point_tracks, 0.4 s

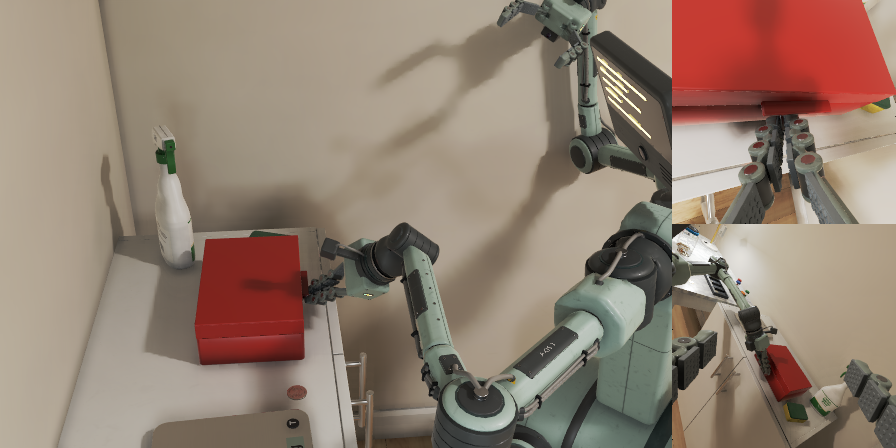R 342 -322 1345, -61 51 -61, -74 -63 23, 116. L -35 119 1295, -61 35 71, -6 -91 40, 3. Camera 816, 0 -86 -51
0: (558.3, 17.4, 1.418)
1: (560.1, 63.0, 1.330)
2: (498.4, 18.8, 1.360)
10: (358.9, 271.3, 1.209)
11: (314.2, 286.2, 1.300)
12: (314.8, 299.3, 1.290)

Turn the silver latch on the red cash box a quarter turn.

0: (558.3, 17.4, 1.418)
1: (560.0, 63.1, 1.330)
2: (498.3, 18.8, 1.360)
10: (359.3, 280.3, 1.204)
11: (313.8, 280.5, 1.301)
12: (315.1, 309.1, 1.287)
